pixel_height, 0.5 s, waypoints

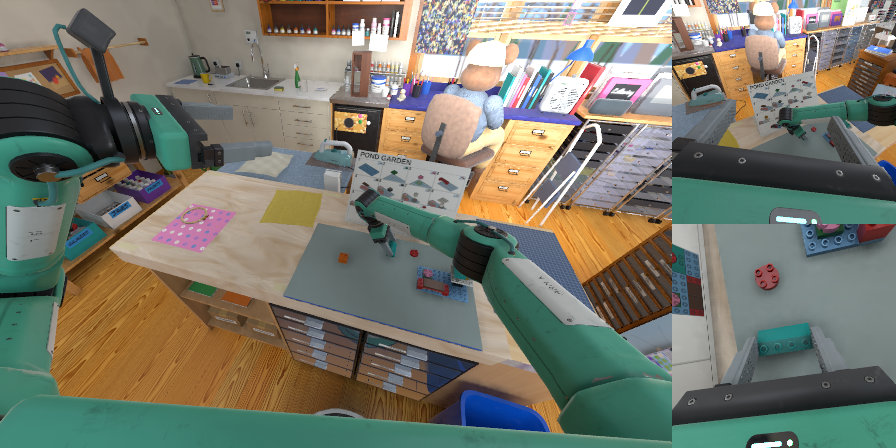R 208 661 553, 48 86 -16, -32 0 -95, 62. L -145 145 355, 69 26 68, 66 17 -73, 110. Base. Camera 696, 0 70 71, 100 0 0

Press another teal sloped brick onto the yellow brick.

R402238095500500500490 L242128552500500500500 B500500500
